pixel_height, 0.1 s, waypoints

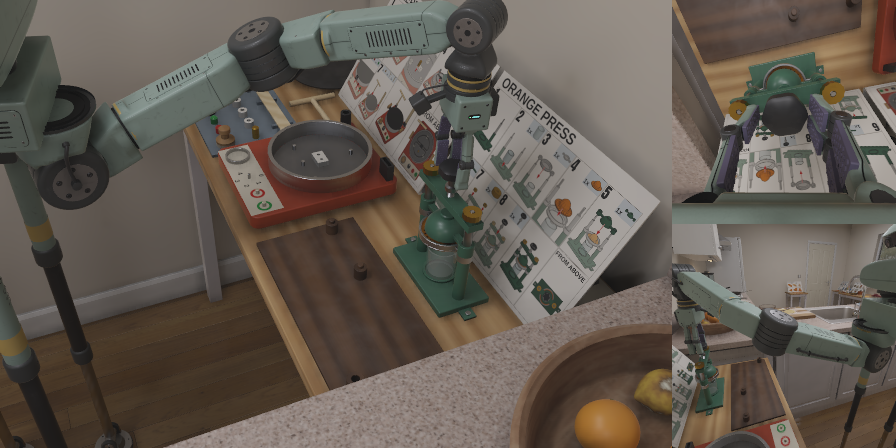R 198 699 951, -1 100 0, -19 0 98, 57. Base. Camera 947, 1 65 76, 100 -1 0

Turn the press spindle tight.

R454166248501448500502 B499500500
